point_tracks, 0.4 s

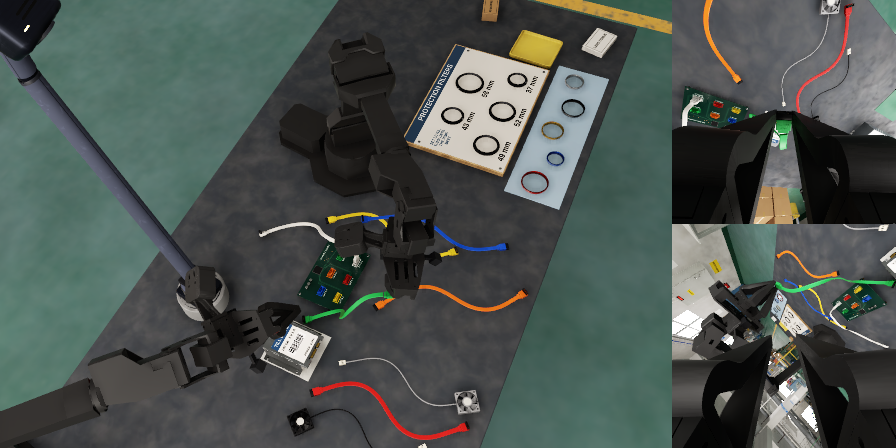R -71 132 1000, 69 -28 67, -59 33 74, 21. L 100 112 1115, -9 67 73, -3 73 -68, 13. Camera 1234, -7 -53 -85
0: (225.0, 341.3, 0.920)
1: (295.5, 306.9, 0.985)
2: (281.0, 313.1, 1.016)
10: (406.1, 243.2, 1.027)
11: (394.2, 297.3, 1.104)
12: (393.6, 281.5, 1.127)

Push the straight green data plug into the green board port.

0: (239.0, 308.8, 0.912)
1: (304.6, 268.4, 0.979)
2: (295.8, 285.2, 1.007)
10: (401.8, 217.7, 0.981)
11: (365.0, 272.6, 1.047)
12: (364.5, 261.8, 1.064)
